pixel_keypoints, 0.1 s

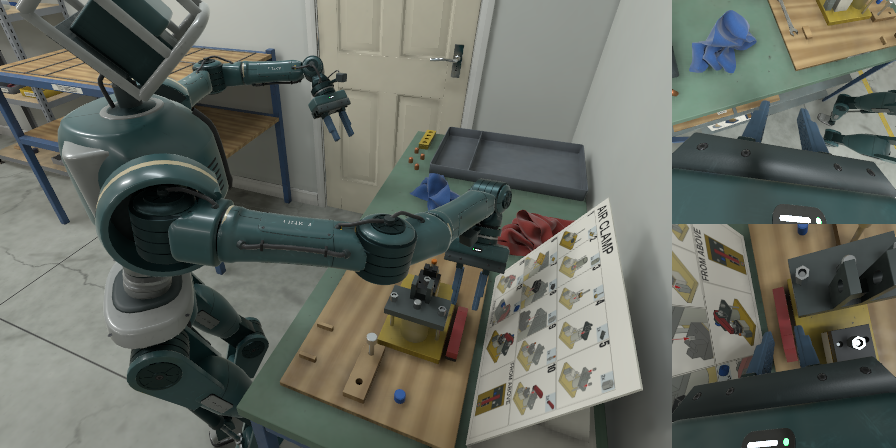R 254 151 796, -18 97 13, -92 -22 34, 29. L 21 -261 1179, 42 91 0, -81 37 -46, 40. Base. Camera 1542, -3 -80 -60

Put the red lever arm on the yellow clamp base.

R638545506 L489309500 B500500500
